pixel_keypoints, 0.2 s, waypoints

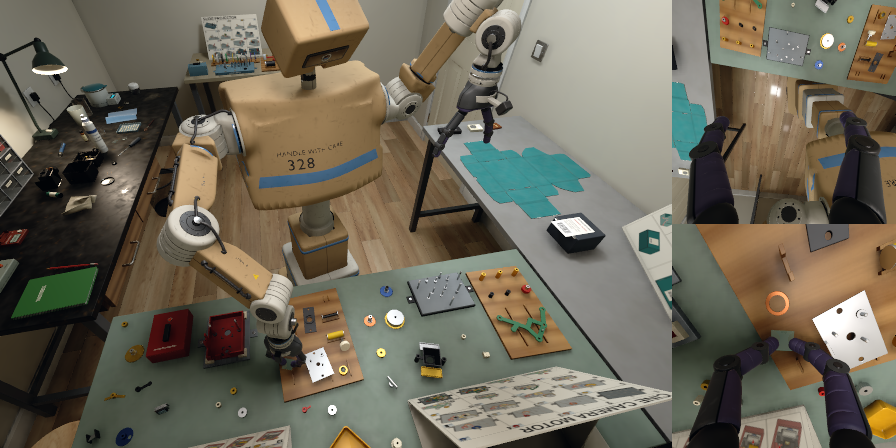R -127 368 848, 0 70 71, 98 13 -13, 11, tips 0 -14 146, 0 13 147. L 302 -189 759, 1 70 71, -92 29 -27, 126, tips 0 75 146, 0 -74 147. Base. Camera 888, -1 -70 -71

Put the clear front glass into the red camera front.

R445668476447698478454700480t500507497i500489496 L641306501 B500500500
